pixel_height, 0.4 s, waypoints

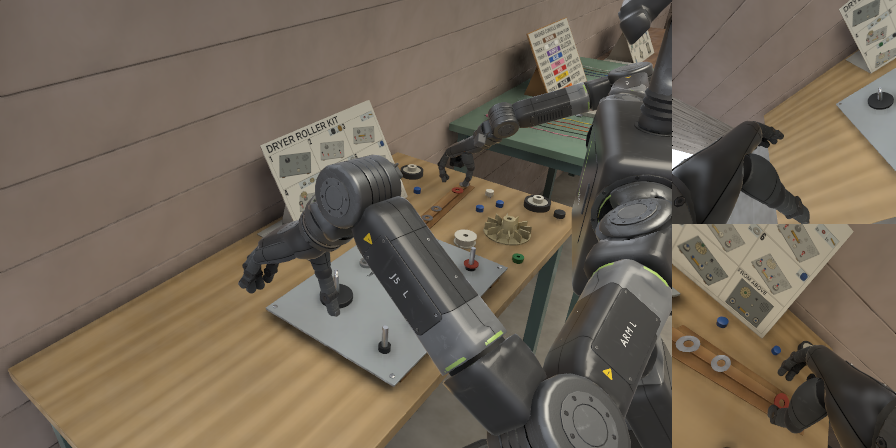R 337 709 1392, 0 100 -1, -81 0 58, 45, tips 15 17 124, 24 77 126, 6 77 125, -10 40 66, -21 39 60. L -55 469 585, 0 100 0, 82 0 -57, 96, tips 15 12 123, 21 -106 124, 4 -106 125, -13 -107 122, -28 -104 102. Base. Camera 774, 0 52 85, 100 1 0

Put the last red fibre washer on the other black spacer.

R459178053501501500501t500501500m500500500r499500500l500500500 L296291305500500500500 B500500500
